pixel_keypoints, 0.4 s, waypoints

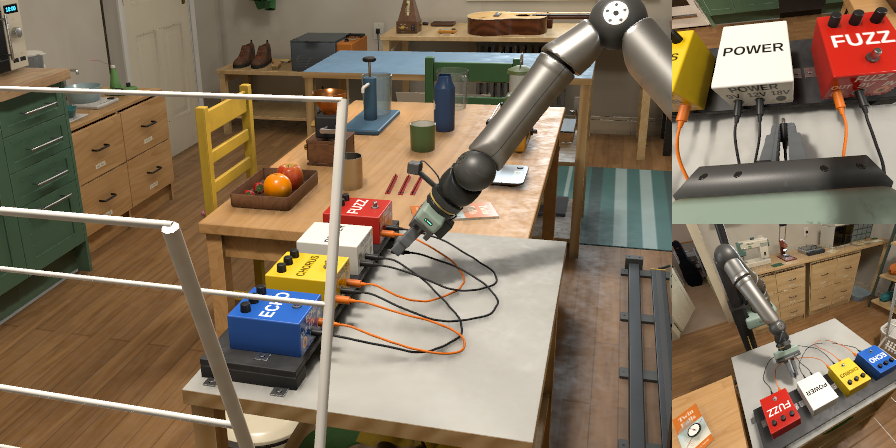R 127 46 1668, -59 65 47, 31 -36 88, 10. Base. Camera 712, -4 -93 -36

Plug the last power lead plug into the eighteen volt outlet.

R590471504550534506553528501
